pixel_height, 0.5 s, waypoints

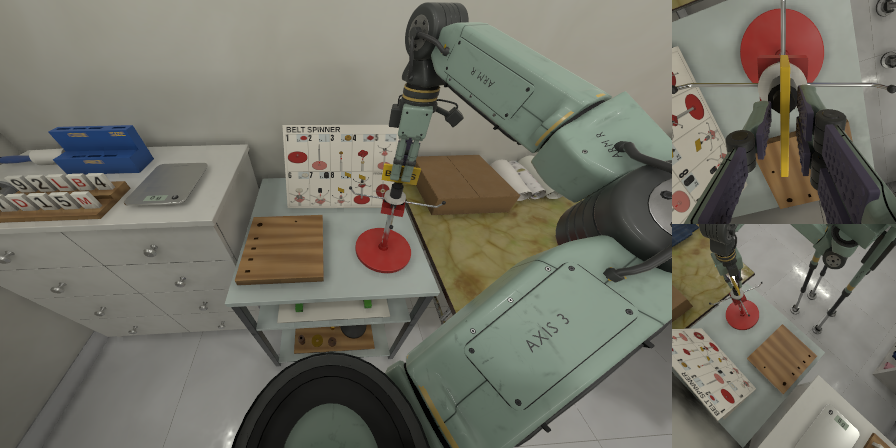R 154 285 458, -1 100 -1, -26 -1 -96, 20. Base. Head -3 45. Camera 586, 0 71 70, 100 0 0

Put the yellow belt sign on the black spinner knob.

R402149352 B500500500 E501500
